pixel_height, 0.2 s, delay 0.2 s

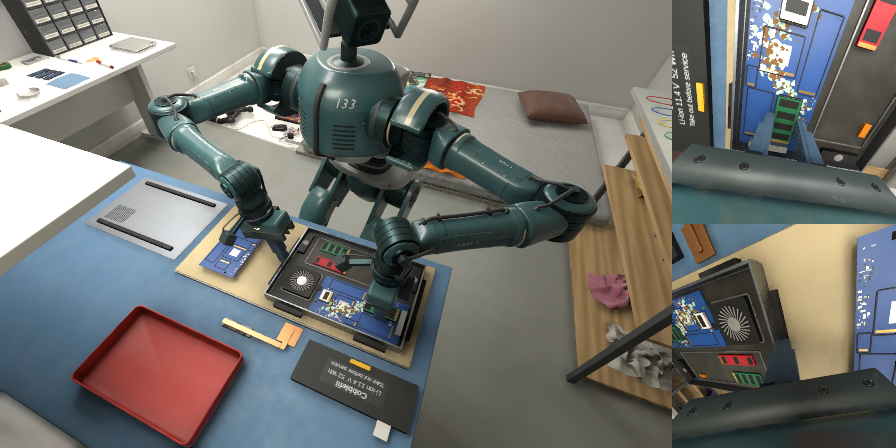R -120 601 465, 30 94 -13, -87 33 37, 0. L 97 600 332, 1 100 0, 40 0 92, 29. Base. Camera 637, 0 73 69, 100 0 0

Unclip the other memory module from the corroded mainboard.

R285255035499500498501 L383305045500500500472 B500500500
